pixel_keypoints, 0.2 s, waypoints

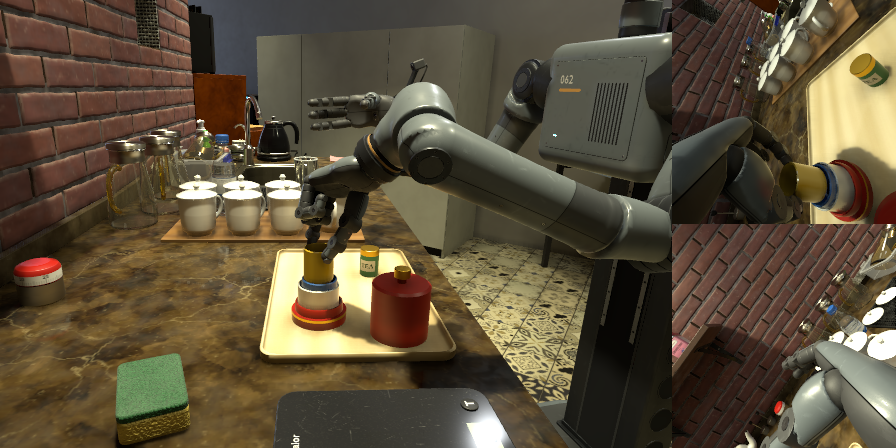R 5 -225 879, -55 24 -80, -83 -7 56, 96, tips 17 -13 122, 29 106 124, 6 107 125, -18 107 121. L -25 29 634, -39 92 8, 59 32 -74, 23, tips 16 -18 123, 26 -70 125, 6 -45 64, -13 -42 57. Camera 327, 2 -96 -29

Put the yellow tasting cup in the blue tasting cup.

R532321500 L515425507487549516476538498t503485497i499514496m500500500r500501500
